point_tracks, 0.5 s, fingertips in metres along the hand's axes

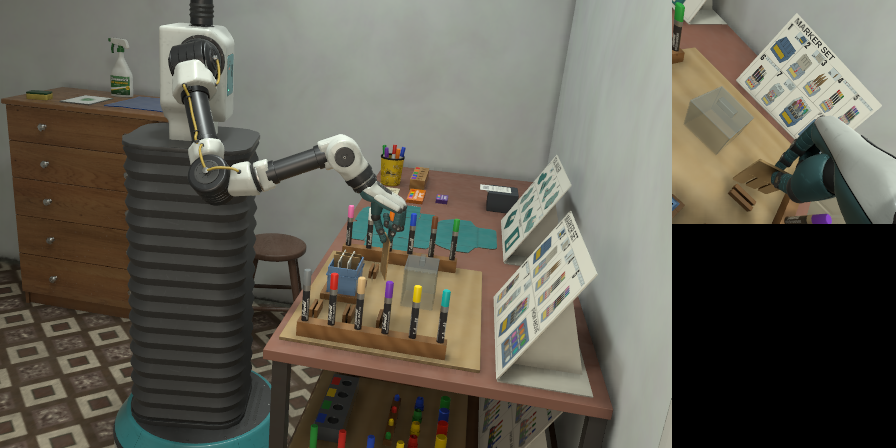R 118 30 1535, -2 95 32, 100 2 0, 0, tips 15 39 125, 16 53 126, 7 44 69, -9 41 61, -21 40 55. Base. Camera 731, 7 -94 -32
0: (388.7, 185.5, 1.497)
1: (382.1, 236.0, 1.535)
2: (390.8, 236.1, 1.535)
3 thumb: (0.015, 0.039, 0.125)
4 index: (0.016, 0.053, 0.126)
5 middle: (0.007, 0.044, 0.069)
6 ring: (-0.009, 0.041, 0.061)
7 little: (-0.021, 0.040, 0.055)
base: (0.000, 0.000, 0.000)

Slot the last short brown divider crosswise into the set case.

0: (375.3, 181.2, 1.521)
1: (369.1, 231.0, 1.559)
2: (376.9, 230.1, 1.566)
3 thumb: (0.016, 0.045, 0.123)
4 index: (0.017, 0.047, 0.124)
6 ring: (-0.010, 0.041, 0.061)
